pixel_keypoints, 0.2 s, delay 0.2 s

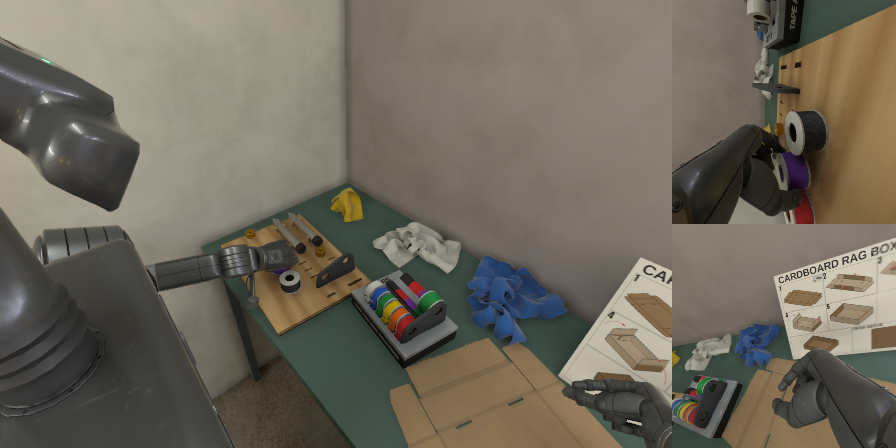R 369 253 531, -50 16 85, 85 -9 52, 3, tips 15 33 124, 16 60 125, 6 44 74, -10 40 66, -21 39 60. L -161 112 1004, -18 16 97, -96 19 -21, 33, tips 15 -13 125, 15 -79 126, 6 -44 69, -10 -40 62, -21 -40 56. Base. Camera 741, -3 -80 -60

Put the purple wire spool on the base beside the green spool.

R844781500735749500742741500t500499500i500500500m500500500r500500500l500500499 L453496424447524428461520425t501476496i502524495m500500495r500499495l500499497 B500500500
